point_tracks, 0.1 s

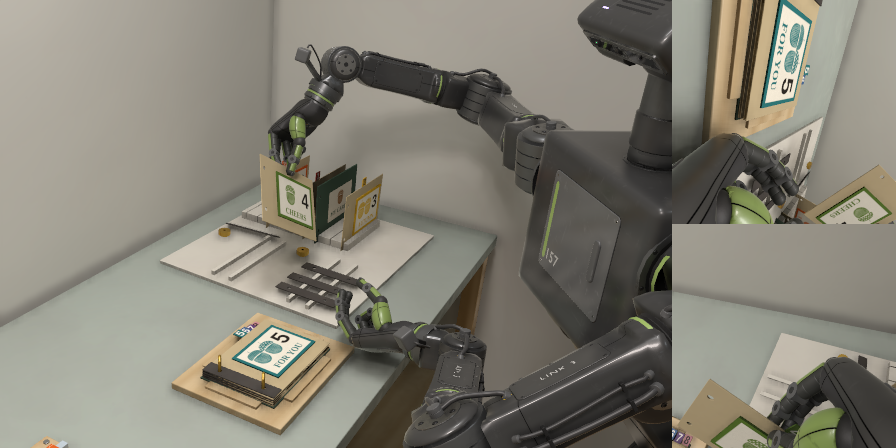R -89 -100 1290, -1 95 -30, -86 14 48, 0, tips 15 41 124, 24 53 125, 6 52 125, -10 42 56, -22 42 51. L 29 111 1145, -34 -73 59, 71 -61 -35, 18, tips 15 -30 124, 24 -64 125, 6 -63 126, -10 -40 66, -22 -39 60. Base. Camera 1528, 7 -90 -42
0: (288.0, 109.2, 1.325)
1: (290.8, 167.4, 1.285)
2: (281.8, 169.4, 1.295)
3: (0.015, 0.041, 0.124)
4: (0.024, 0.053, 0.125)
5: (0.006, 0.052, 0.125)
6: (-0.010, 0.042, 0.056)
7: (-0.022, 0.042, 0.051)
10: (380.7, 352.8, 1.074)
11: (361.6, 284.0, 1.138)
12: (344.5, 297.6, 1.152)
13: (0.015, -0.030, 0.124)
14: (0.024, -0.064, 0.125)
15: (0.006, -0.063, 0.126)
16: (-0.010, -0.040, 0.066)
17: (-0.022, -0.039, 0.060)
base: (0.000, 0.000, 0.000)

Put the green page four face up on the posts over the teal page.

0: (310.2, 123.1, 1.329)
1: (315.3, 173.7, 1.263)
2: (306.1, 177.2, 1.272)
3: (0.016, 0.057, 0.118)
4: (0.022, 0.045, 0.122)
5: (0.006, 0.044, 0.121)
6: (-0.011, 0.041, 0.057)
7: (-0.021, 0.042, 0.051)
10: (368.2, 342.3, 1.089)
11: (364.0, 275.3, 1.160)
12: (344.9, 285.3, 1.173)
15: (0.006, -0.063, 0.125)
17: (-0.021, -0.039, 0.060)
